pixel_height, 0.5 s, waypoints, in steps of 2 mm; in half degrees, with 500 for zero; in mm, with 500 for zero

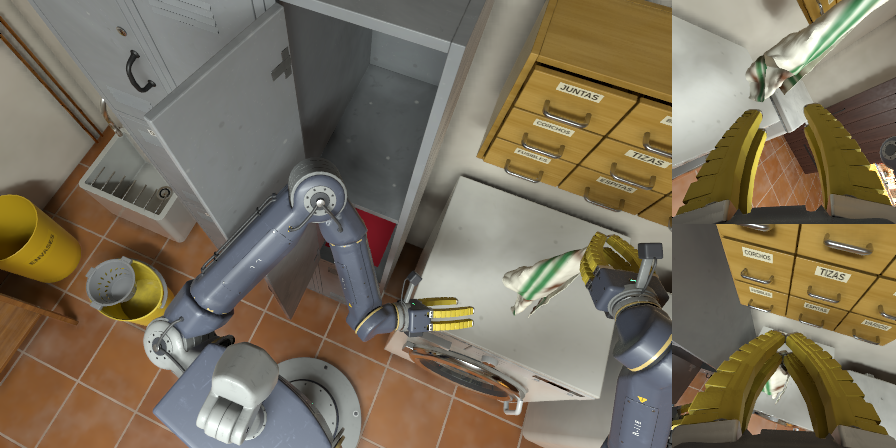R 477 757 284, 16 50 85, 98 0 -18, 0. L 290 1057 223, 97 23 12, 26 -83 -49, 51. Camera 2229, -1 92 39, 100 1 0

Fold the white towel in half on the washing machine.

R605227755503519499501 L484308584540497496495
